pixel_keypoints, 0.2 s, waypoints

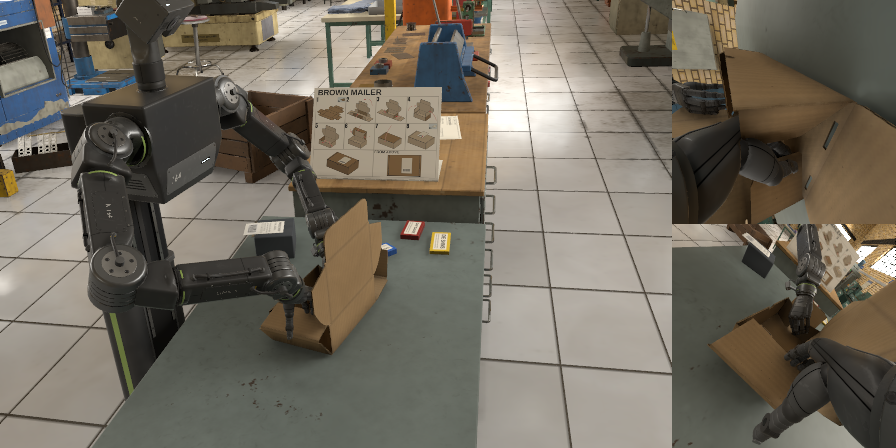R -78 212 1434, 7 90 43, 38 -42 83, 81, tips 13 -10 103, 18 90 104, 3 90 105, -11 90 102, -24 88 86. L 35 179 1662, 70 71 8, 43 -50 75, 0, tips 15 -32 104, 17 -42 106, 4 -38 103, -10 -35 100, -23 -40 92. Base. Camera 900, -6 -90 -43

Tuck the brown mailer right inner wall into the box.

R458573500t500500500i500500500m500500500r500500500l500500500 L480556501514603501511610501t502469483i498522488m501509494r500501499 B500500500
